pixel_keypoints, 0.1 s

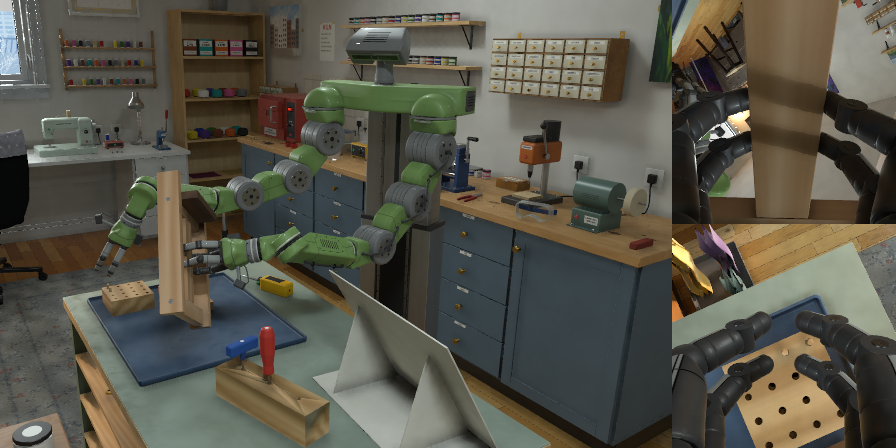R -665 125 1761, -51 85 15, -18 -28 94, 16, tips 19 -16 147, 18 16 147, -18 16 146, -18 -16 146. L -362 89 1486, -99 15 2, -7 -30 -95, 42, tips 18 31 143, 18 -28 144, -18 -28 144, -18 30 145. Base. Camera 747, 2 -96 -28

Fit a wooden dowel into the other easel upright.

R290517502t500500500i500500500m500500500r500500501 L400540500349547504354555495t500452473i501559458m501559457r501438456 B500500500
